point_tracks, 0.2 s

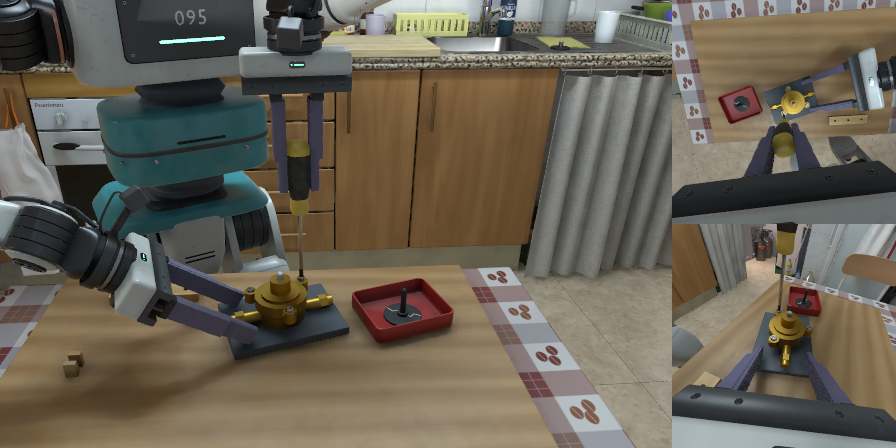R -132 122 741, 75 41 52, 35 42 -84, 76. L -49 -57 715, 0 90 44, -99 7 -15, 28. Base. Camera 484, 0 -89 -45
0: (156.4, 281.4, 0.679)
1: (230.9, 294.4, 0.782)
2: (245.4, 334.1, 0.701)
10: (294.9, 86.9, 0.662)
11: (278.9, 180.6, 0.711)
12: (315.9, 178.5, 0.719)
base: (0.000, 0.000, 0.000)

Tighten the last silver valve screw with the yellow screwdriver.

0: (156.6, 287.2, 0.683)
1: (229.6, 300.8, 0.786)
2: (244.1, 340.9, 0.706)
10: (295.5, 90.4, 0.663)
11: (290.9, 181.6, 0.719)
12: (305.0, 183.7, 0.713)
